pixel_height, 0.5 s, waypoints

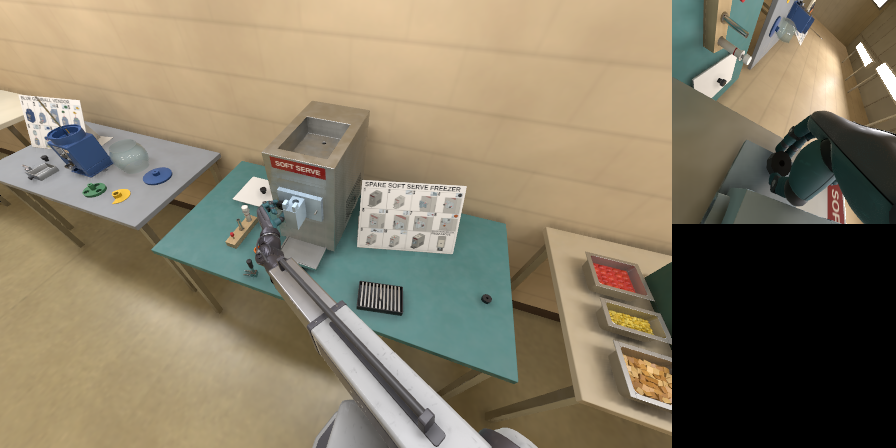R -208 691 701, 48 4 88, -86 -17 48, 27, tips 13 25 122, 23 66 122, 6 66 122, -8 28 66, -17 31 57. Base. Head 21 48. Camera 961, 0 75 66, 100 0 0

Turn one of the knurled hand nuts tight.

R279205270533499586485t505518495i499494498m500494498r500501497l501500500 B500500500
